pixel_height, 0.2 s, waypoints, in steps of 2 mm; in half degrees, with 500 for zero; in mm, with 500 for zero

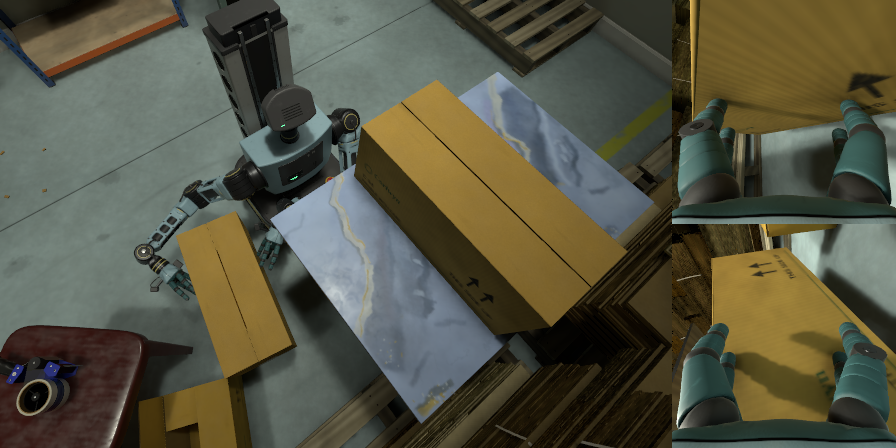R -498 1277 241, 78 31 -54, -15 94 31, 112, tips 19 -66 131, 19 66 131, -19 66 131, -19 -67 131. L -242 1274 361, -40 43 -81, -27 79 55, 112, tips 18 67 131, 19 -67 130, -19 -66 131, -19 66 131. Camera 1573, 3 93 37, 100 -3 0

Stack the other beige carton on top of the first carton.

R191287165499499500500t500500500i500500500m500496502r500499499 L260257168499499501491t504493503i500506502r500500500
